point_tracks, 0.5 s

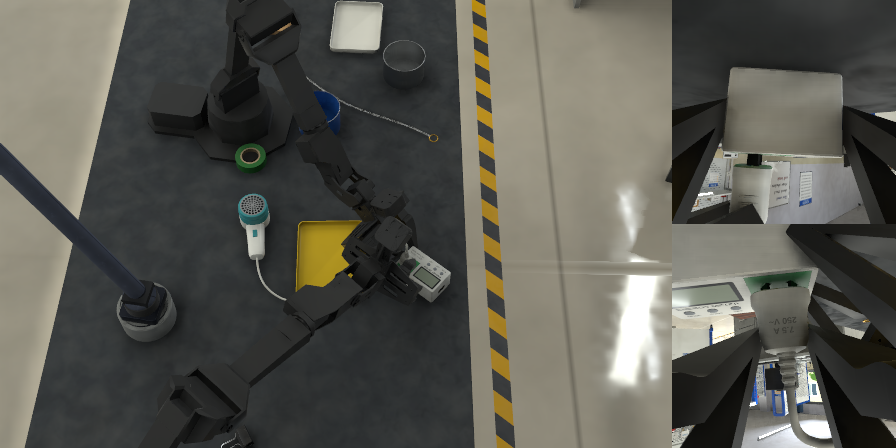R 127 60 1596, 54 -23 81, -75 -56 35, 23. L 127 65 1648, 61 76 20, 67 -64 39, 55. Camera 1454, -3 -54 -84
0: (371.4, 274.5, 1.499)
1: (414.8, 263.1, 1.588)
2: (396.1, 249.3, 1.603)
10: (364.5, 208.5, 1.624)
11: (416.4, 245.2, 1.662)
12: (390.7, 271.4, 1.633)

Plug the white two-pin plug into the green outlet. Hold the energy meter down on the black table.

0: (371.3, 276.6, 1.502)
1: (411.9, 264.1, 1.594)
2: (397.6, 253.5, 1.605)
10: (363.7, 209.1, 1.623)
11: (413.9, 247.7, 1.659)
12: (391.5, 270.3, 1.635)
